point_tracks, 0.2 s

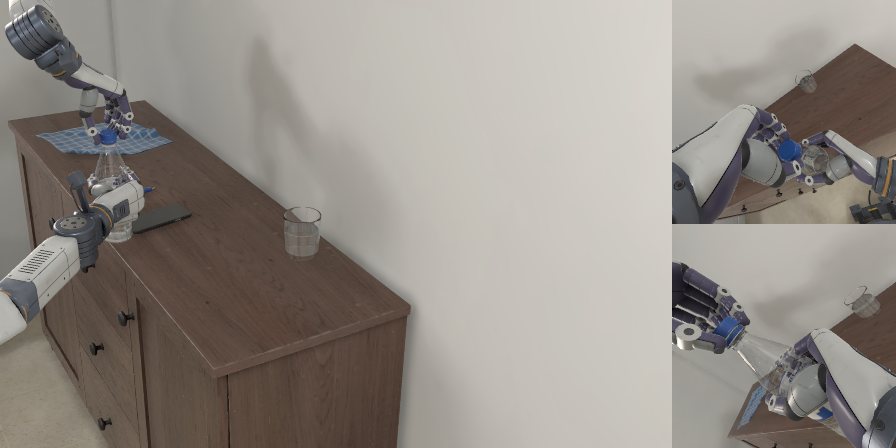R -423 -92 1650, -41 -45 79, 91 -19 36, 30, tips 17 13 123, 22 67 129, 6 49 127, -12 54 121, -27 67 109. L -416 -164 1581, -3 89 45, -82 23 -53, 29, tips 24 -24 124, 21 -73 126, 4 -63 124, -12 -63 122, -28 -65 109. Camera 882, 3 -90 -44
0: (126.4, 202.1, 1.555)
1: (99.4, 177.1, 1.641)
2: (126.0, 172.5, 1.659)
3: (0.017, 0.013, 0.123)
4: (0.022, 0.067, 0.129)
5: (0.006, 0.049, 0.127)
6: (-0.012, 0.054, 0.121)
7: (-0.027, 0.067, 0.109)
10: (100.7, 68.7, 1.527)
11: (93.5, 135.2, 1.568)
12: (119.2, 130.5, 1.594)
13: (0.024, -0.024, 0.124)
14: (0.021, -0.073, 0.126)
15: (0.004, -0.063, 0.124)
16: (-0.012, -0.063, 0.122)
17: (-0.028, -0.065, 0.109)

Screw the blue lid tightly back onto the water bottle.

0: (126.3, 201.8, 1.555)
1: (103.4, 176.7, 1.644)
2: (121.9, 173.4, 1.657)
3: (0.019, 0.046, 0.117)
4: (0.019, 0.028, 0.115)
5: (0.005, 0.038, 0.122)
6: (-0.012, 0.052, 0.120)
10: (100.8, 68.7, 1.527)
11: (84.9, 136.9, 1.559)
12: (127.4, 128.9, 1.602)
13: (0.016, -0.007, 0.124)
14: (0.021, -0.084, 0.125)
15: (0.004, -0.083, 0.125)
16: (-0.012, -0.080, 0.122)
17: (-0.028, -0.081, 0.110)
